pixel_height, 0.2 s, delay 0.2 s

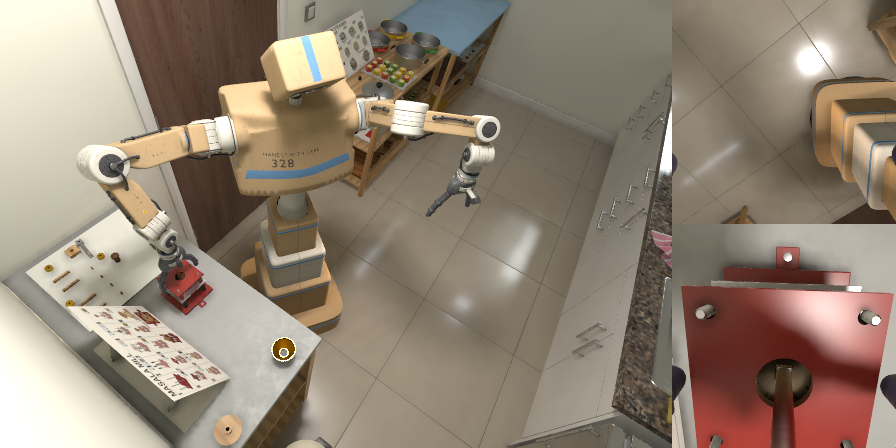R -413 1176 629, 0 100 0, 57 0 82, 120, tips 0 -69 146, 0 68 147. L 466 903 780, 0 100 0, -94 0 -35, 126, tips 0 75 146, 0 -74 147. Base. Camera 1305, 8 79 60, 99 -10 0

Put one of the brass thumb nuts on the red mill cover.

R178273140500499500486t500511500i500489500 L448207402500500500500 B500500500
